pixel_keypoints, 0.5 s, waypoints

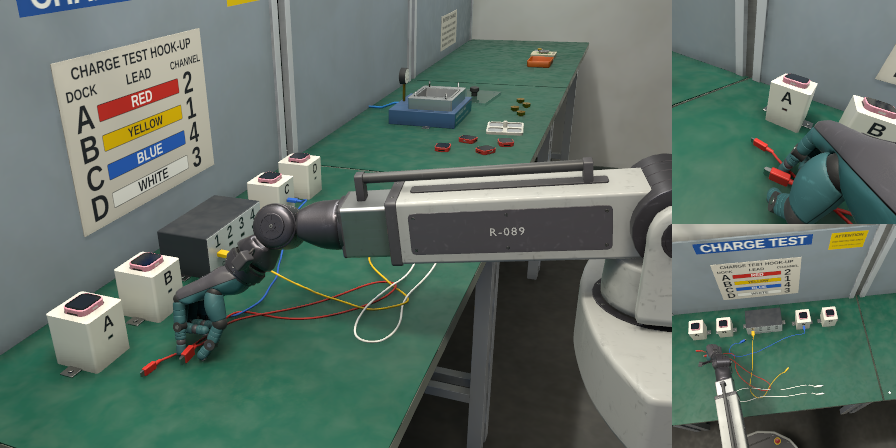R -217 189 1026, -13 99 -2, -95 -12 30, 6, tips 15 30 121, 15 66 123, 7 36 86, -9 32 79, -18 32 70. Base. Camera 590, -3 -92 -40

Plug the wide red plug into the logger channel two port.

R368566505367684505349680506t500499501i500500500m500500500r500499500l500500501 B500500500
